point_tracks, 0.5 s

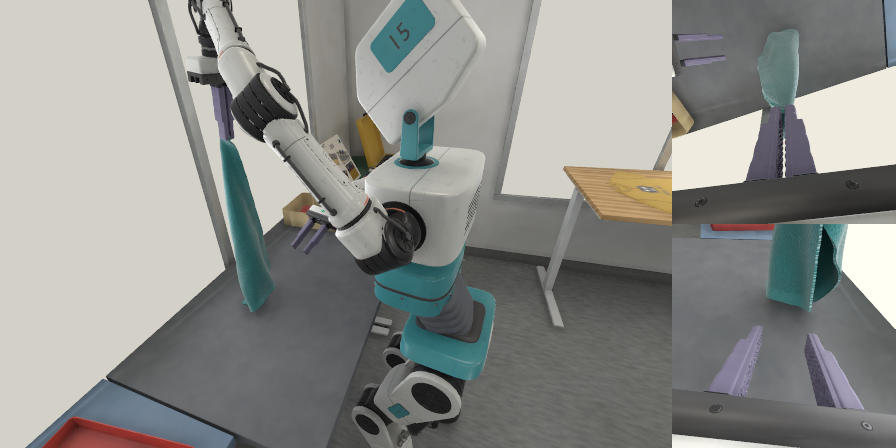R -122 81 1065, -56 75 -35, -75 -27 60, 50. L -266 -219 742, -8 84 54, -53 42 -73, 4. Base. Camera 676, -6 -88 -47
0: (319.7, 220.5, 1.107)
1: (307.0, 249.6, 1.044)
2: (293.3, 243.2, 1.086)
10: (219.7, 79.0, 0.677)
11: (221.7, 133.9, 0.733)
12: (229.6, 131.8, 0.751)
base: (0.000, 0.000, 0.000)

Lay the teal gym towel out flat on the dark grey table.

0: (292.0, 222.8, 1.138)
1: (288.1, 252.0, 1.067)
2: (271.8, 249.1, 1.089)
10: (219.3, 79.2, 0.678)
11: (222.0, 133.8, 0.736)
12: (228.6, 132.1, 0.750)
